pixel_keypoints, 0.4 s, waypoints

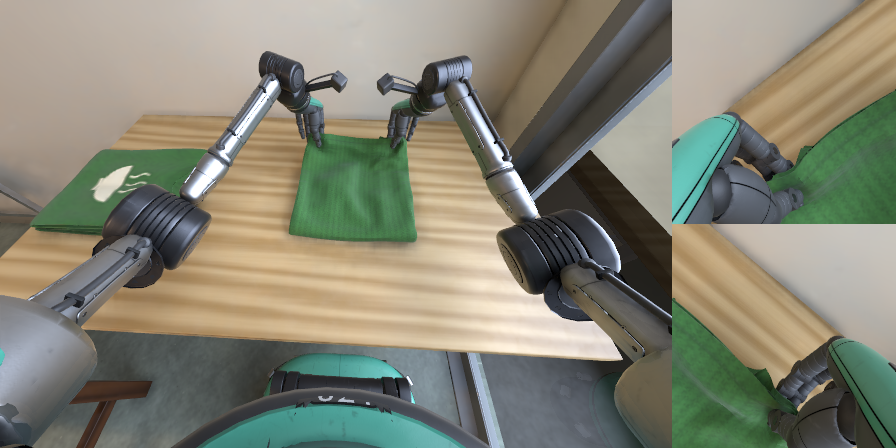R 156 -222 612, -9 63 77, -8 -78 63, 1, tips 16 40 122, 20 56 125, 5 56 125, -13 51 122, -28 52 109. L -48 -232 619, 10 64 76, -16 77 -62, 1, tips 17 -37 124, 22 -52 126, 5 -52 126, -13 -47 122, -28 -49 109. Base. Head 3 46. Camera 1248, -1 -57 -82

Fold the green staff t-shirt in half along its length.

R576290416559367442558363434t505536479i500478489m500488494r500500500l500501500 L471286416480363442480359434t505459477i497526487m500515492r500500500l500500500 B500500500
